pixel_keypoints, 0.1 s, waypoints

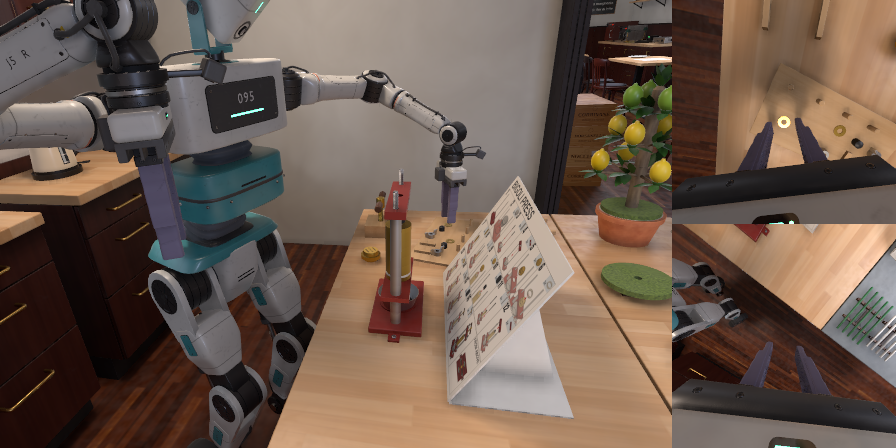R -205 20 531, 6 91 40, 27 37 -89, 42. L 352 -25 1316, 6 91 40, 13 39 -91, 41. Base. Camera 571, -6 -91 -41

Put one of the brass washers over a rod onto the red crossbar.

R315382501 L613433501614492505608483498 B500500500
